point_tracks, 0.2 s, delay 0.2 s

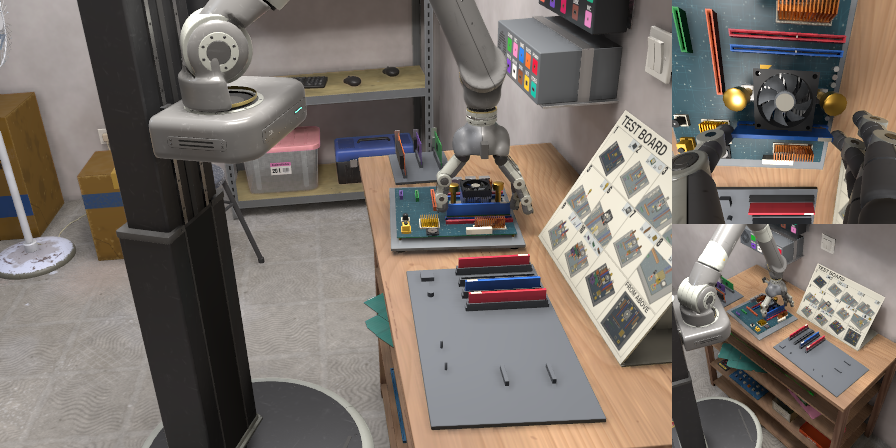R 301 -48 1474, 7 89 45, 100 -4 -8, 126, tips 0 -77 177, 30 95 176, 0 72 179, -30 95 176. Base. Camera 717, -7 -89 -46
0: (479.8, 146.5, 1.420)
1: (443.3, 201.5, 1.480)
2: (513.8, 198.8, 1.468)
3: (0.000, -0.077, 0.177)
4: (0.030, 0.095, 0.176)
5: (0.000, 0.072, 0.179)
6: (-0.030, 0.095, 0.176)
base: (0.000, 0.000, 0.000)

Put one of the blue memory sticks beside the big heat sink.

0: (479.8, 146.6, 1.420)
1: (443.2, 201.6, 1.480)
2: (514.0, 198.9, 1.468)
3: (0.000, -0.079, 0.176)
5: (0.000, 0.074, 0.179)
